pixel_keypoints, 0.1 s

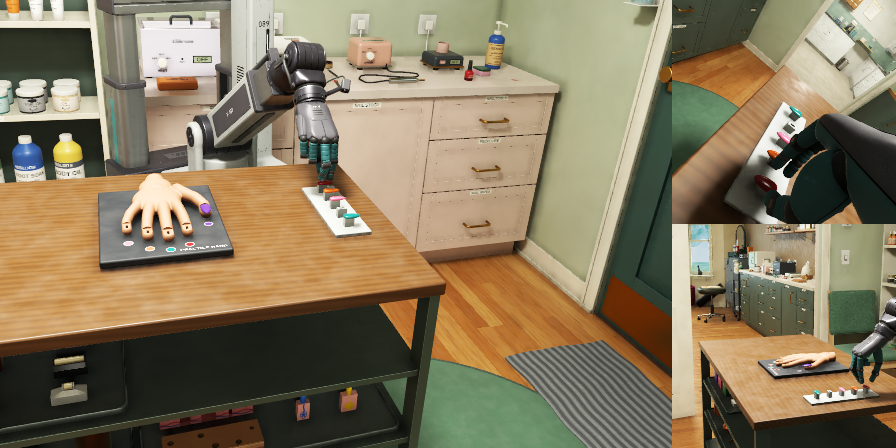R -25 -106 1295, -5 90 43, 30 43 -85, 22, tips 15 29 122, 24 66 123, 6 66 123, -8 31 78, -18 32 70. Camera 524, 6 -90 -44

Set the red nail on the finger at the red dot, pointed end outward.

R489337501484417503491430499t500500500i500500500m500500500r500500500l500500500
